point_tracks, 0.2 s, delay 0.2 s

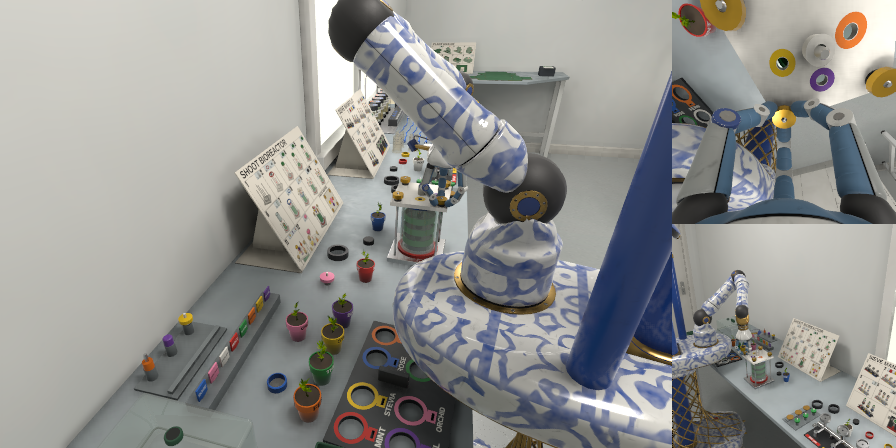R 251 -59 944, 2 88 48, 95 -16 26, 19, tips 0 -17 146, 16 8 145, -15 9 146. Base. Camera 602, -2 -88 -48
0: (446.4, 149.5, 0.887)
1: (433.2, 199.5, 0.939)
2: (447.8, 197.1, 0.949)
3: (0.000, -0.017, 0.146)
4: (0.016, 0.008, 0.145)
5: (-0.015, 0.009, 0.146)
base: (0.000, 0.000, 0.000)

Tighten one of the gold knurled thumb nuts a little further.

0: (446.4, 149.2, 0.887)
1: (433.5, 198.9, 0.940)
2: (447.6, 196.8, 0.949)
3: (0.001, 0.011, 0.128)
4: (-0.018, -0.007, 0.120)
5: (0.014, -0.016, 0.119)
